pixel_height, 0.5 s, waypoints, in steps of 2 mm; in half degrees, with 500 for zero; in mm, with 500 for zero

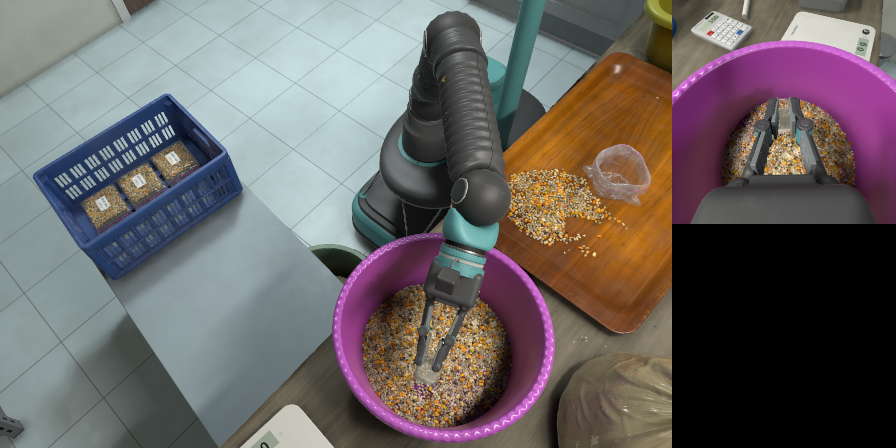R 62 727 236, -34 53 -77, -91 0 40, 11. Camera 1613, -8 84 54, 100 10 0

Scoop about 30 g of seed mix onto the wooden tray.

R453287443508498496489
